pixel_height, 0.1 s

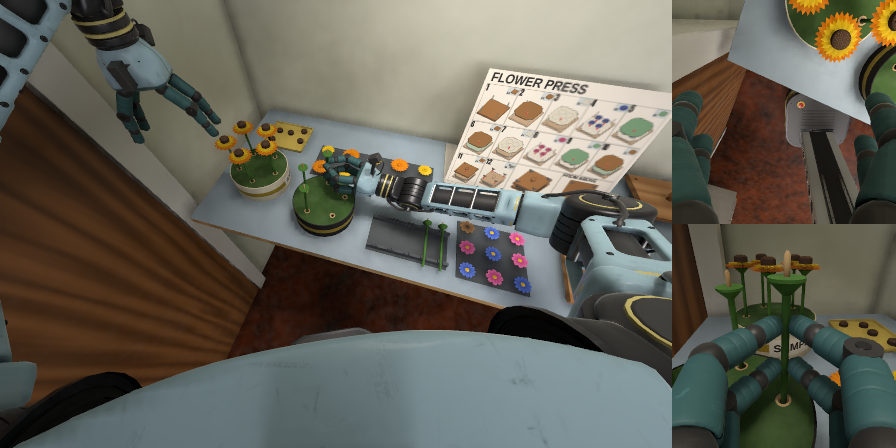R -17 435 422, -93 -1 37, 37 -2 93, 1, tips 19 -8 131, 19 10 132, -19 9 132, -19 -9 132. L -299 271 370, 0 100 0, 99 0 14, 112, tips 19 66 131, 19 -66 131, -19 -66 131, -19 66 131. Base. Camera 551, 0 86 51, 100 0 0

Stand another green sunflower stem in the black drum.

R329173099500500500499t500505498i500492497m500495498r500505498 L176126280 B500500500
